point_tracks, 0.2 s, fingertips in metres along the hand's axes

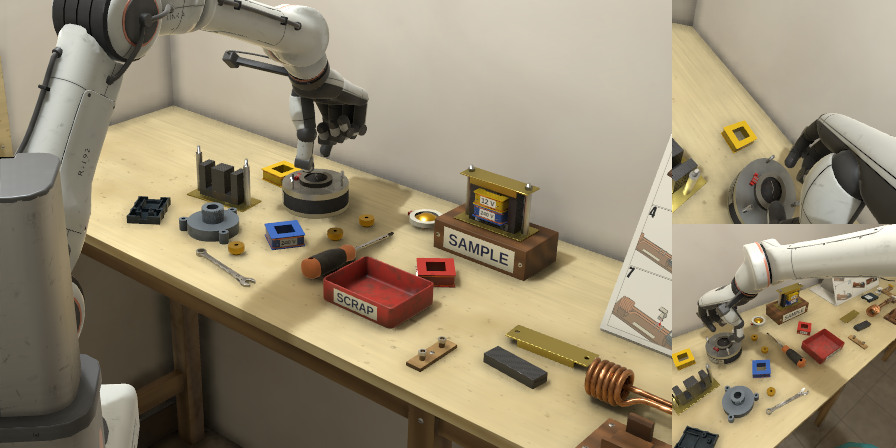R -31 -105 1874, 0 90 44, 37 -41 83, 34, tips 22 28 161, 22 105 163, 9 62 106, -14 57 94, -30 56 84. Base. Camera 799, 1 -90 -43
0: (315.7, 92.4, 1.822)
1: (310.1, 166.4, 1.852)
2: (322.6, 154.6, 1.897)
3 thumb: (0.022, 0.028, 0.161)
4 index: (0.022, 0.105, 0.163)
5 middle: (0.009, 0.062, 0.106)
6 ring: (-0.014, 0.057, 0.094)
7 little: (-0.030, 0.056, 0.084)
base: (0.000, 0.000, 0.000)

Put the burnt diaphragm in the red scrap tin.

0: (315.6, 98.4, 1.826)
1: (310.0, 172.1, 1.856)
2: (322.5, 160.2, 1.901)
5 middle: (0.009, 0.062, 0.105)
6 ring: (-0.014, 0.057, 0.093)
